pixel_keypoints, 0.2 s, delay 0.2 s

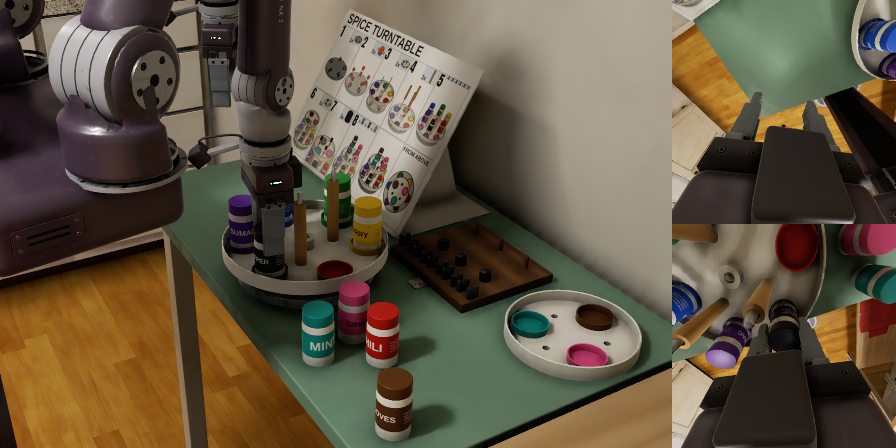R -94 19 1203, 0 88 48, 33 45 -83, 41. L -184 -221 1441, 0 87 49, -8 48 -87, 60. Base. Camera 704, 0 -88 -48

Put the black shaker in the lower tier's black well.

R429402501426501505440538496 L385197500 B500500500
